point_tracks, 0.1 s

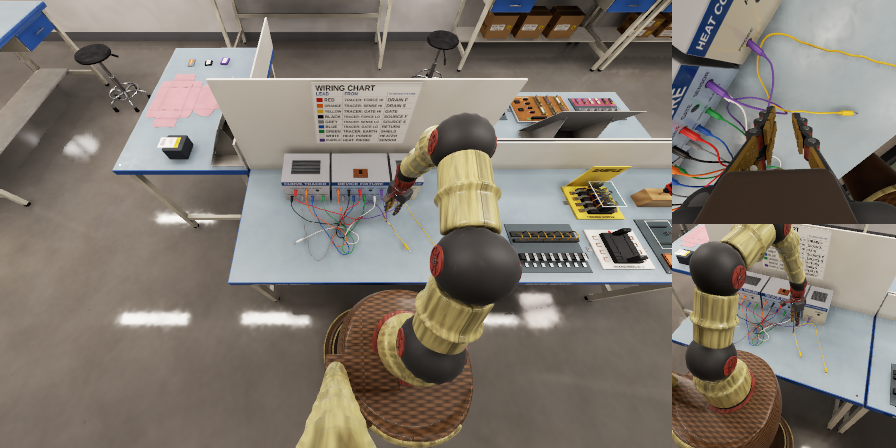R 260 -68 1104, 0 44 90, 66 67 -33, 26. Base. Head 0 63. Camera 1086, 0 -45 -90
0: (397.2, 194.1, 0.997)
1: (387.6, 205.1, 1.112)
2: (394.9, 211.6, 1.097)
base: (0.000, 0.000, 0.000)
head: (-0.002, 1.103)

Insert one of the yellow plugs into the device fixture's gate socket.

0: (400.6, 199.9, 0.991)
1: (392.2, 209.5, 1.108)
2: (396.5, 217.8, 1.089)
